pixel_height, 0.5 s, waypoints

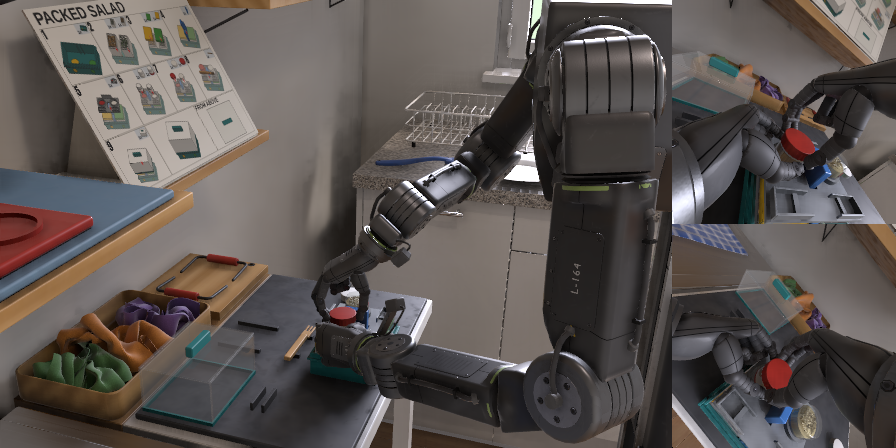R 14 568 1047, 0 100 0, -100 0 8, 40, tips 13 12 105, 21 64 105, 5 65 105, -8 36 47, -18 35 42. L 13 590 1041, 12 31 94, 99 0 -12, 21, tips 15 -15 104, 13 -60 105, 5 -38 53, -9 -36 47, -18 -35 43. Base. Camera 684, 0 37 93, 100 -1 0

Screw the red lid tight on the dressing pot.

R341312116500397500511t500495500i500507500m500505500r500499503l501497503 L340326093500500500485t501478494i503520494m500500500r500500500l501500500 B500501500
